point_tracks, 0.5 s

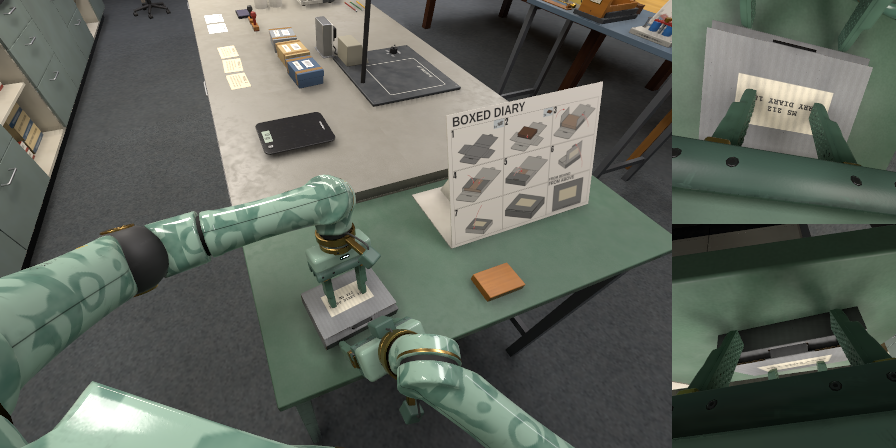R 61 208 588, -26 14 95, -89 36 -30, 90. L 22 136 619, 16 84 52, -89 35 -29, 56. Base. Camera 610, 0 -64 -77
0: (396.1, 349.9, 0.474)
1: (391.9, 321.2, 0.605)
2: (341.6, 348.3, 0.572)
10: (336.5, 243.0, 0.556)
11: (328.7, 300.3, 0.607)
12: (362.6, 284.3, 0.630)
base: (0.000, 0.000, 0.000)

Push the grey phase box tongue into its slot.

0: (394.2, 347.5, 0.479)
1: (390.4, 319.6, 0.610)
2: (340.4, 346.4, 0.577)
10: (336.5, 244.2, 0.557)
11: (328.8, 301.3, 0.609)
12: (362.6, 285.3, 0.631)
